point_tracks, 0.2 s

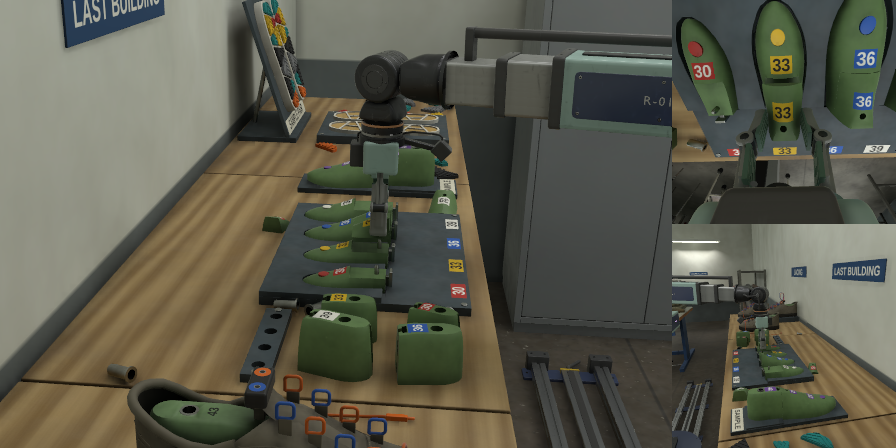R 67 -5 1312, -2 94 34, 9 -34 94, 40. Camera 517, 2 -94 -34
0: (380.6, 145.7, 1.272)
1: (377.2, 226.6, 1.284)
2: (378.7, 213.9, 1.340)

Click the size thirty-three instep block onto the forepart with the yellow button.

0: (379.6, 149.3, 1.273)
1: (376.6, 229.0, 1.290)
2: (378.2, 218.3, 1.337)
